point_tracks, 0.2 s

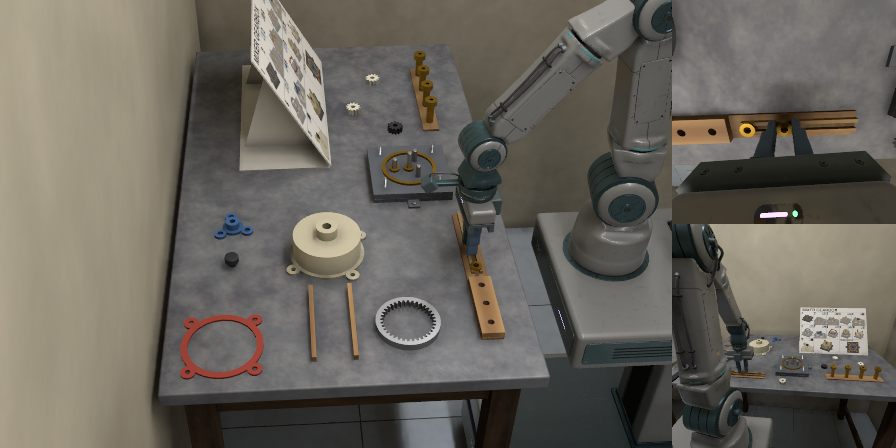R 250 36 1689, 0 75 66, -11 -65 75, 21. Base. Camera 1161, 0 -75 -66
0: (475.4, 192.2, 1.610)
1: (471.4, 249.5, 1.673)
2: (466.6, 234.7, 1.704)
base: (0.000, 0.000, 0.000)

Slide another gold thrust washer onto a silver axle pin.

0: (475.9, 185.1, 1.601)
1: (471.6, 242.4, 1.666)
2: (467.3, 229.1, 1.694)
